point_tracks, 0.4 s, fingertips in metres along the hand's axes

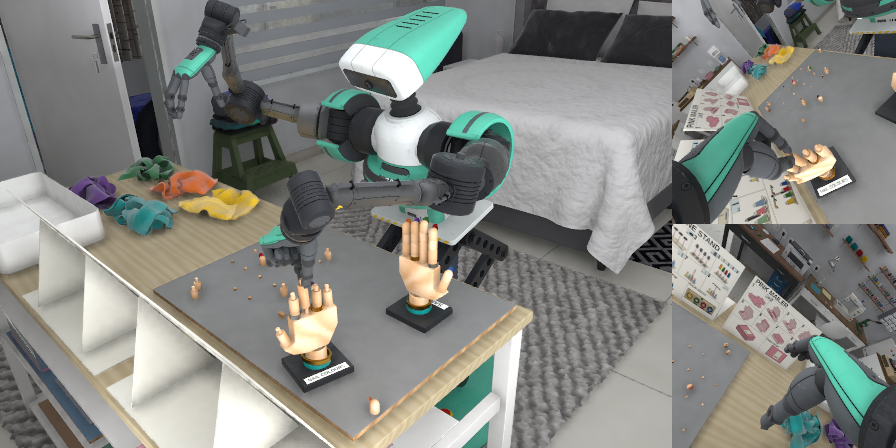R -316 -269 1325, 5 90 44, -72 34 -60, 96, tips 15 -12 123, 21 106 124, 4 106 125, -13 107 122, -28 104 102. L -58 90 967, 8 87 49, 50 39 -77, 0, tips 16 -36 125, 17 -53 126, 7 -45 62, -10 -43 56, -22 -42 51. Base. Camera 1512, -6 -90 -44
0: (190.3, 53.8, 1.272)
1: (219.9, 101.6, 1.360)
2: (176.6, 112.5, 1.290)
3 thumb: (0.015, -0.012, 0.123)
4 index: (0.021, 0.106, 0.124)
5 middle: (0.004, 0.106, 0.125)
6 ring: (-0.013, 0.107, 0.122)
7 little: (-0.028, 0.104, 0.102)
10: (292.3, 214.0, 0.908)
11: (303.3, 278.8, 0.959)
12: (297.9, 273.3, 0.975)
13 thumb: (0.016, -0.036, 0.125)
14 index: (0.017, -0.053, 0.126)
15 middle: (0.007, -0.045, 0.062)
16 ring: (-0.010, -0.043, 0.056)
17 little: (-0.022, -0.042, 0.051)
base: (0.000, 0.000, 0.000)

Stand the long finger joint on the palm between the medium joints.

0: (190.4, 53.8, 1.272)
1: (220.0, 101.6, 1.360)
2: (176.7, 112.5, 1.290)
10: (293.6, 217.1, 0.911)
11: (303.9, 281.8, 0.962)
12: (298.6, 276.3, 0.977)
13 thumb: (0.017, -0.047, 0.121)
14 index: (0.018, -0.042, 0.122)
16 ring: (-0.010, -0.044, 0.056)
